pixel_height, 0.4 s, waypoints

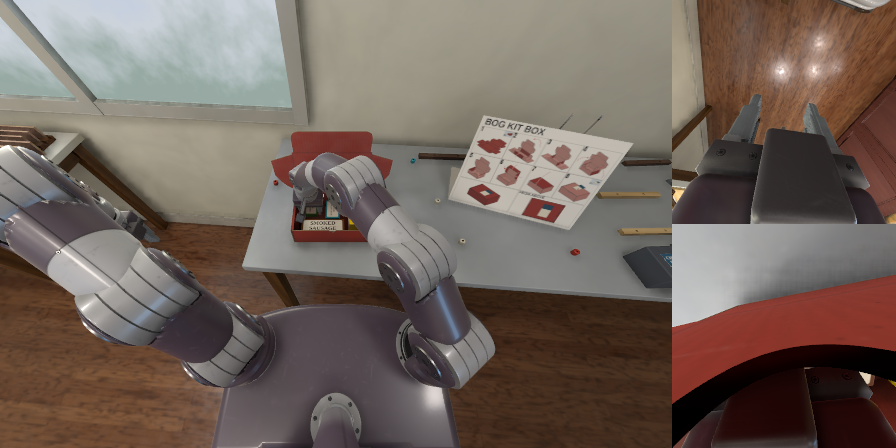R -89 696 511, 1 98 20, 100 -1 0, 53. L -522 589 294, 0 100 0, 7 0 -100, 63. Base. Head 0 57. Camera 718, 0 84 54, 100 0 0

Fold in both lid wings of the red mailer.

R310205050500500500500 L147249129 B500500500
